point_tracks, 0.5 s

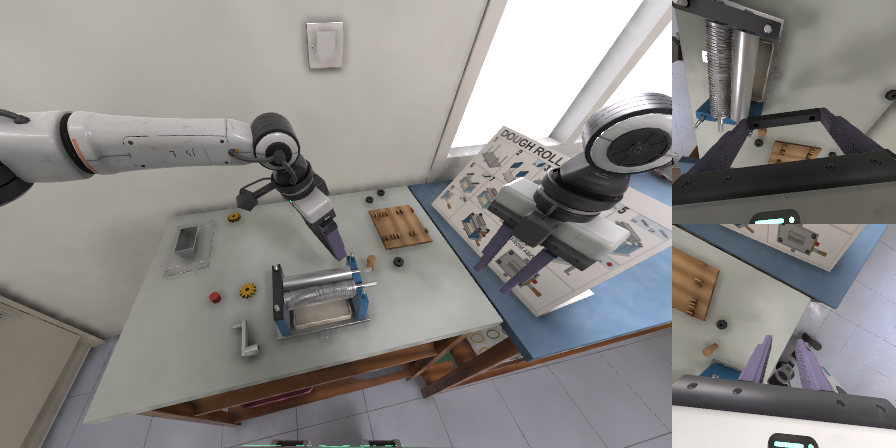R 287 92 404, 0 69 72, 50 63 -60, 40. L -28 29 522, 23 56 80, -58 -58 57, 119. Base. Head 0 46. Camera 530, 0 -70 -72
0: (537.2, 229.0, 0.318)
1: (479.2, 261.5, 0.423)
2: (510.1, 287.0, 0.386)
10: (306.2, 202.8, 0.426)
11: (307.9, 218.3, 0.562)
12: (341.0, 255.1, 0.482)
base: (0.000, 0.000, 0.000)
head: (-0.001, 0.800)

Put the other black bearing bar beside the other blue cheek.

0: (537.3, 228.8, 0.318)
1: (479.2, 261.3, 0.423)
2: (510.1, 286.9, 0.386)
10: (337.7, 223.4, 0.365)
11: (348.1, 235.4, 0.496)
12: (366.7, 287.7, 0.409)
head: (-0.003, 0.800)
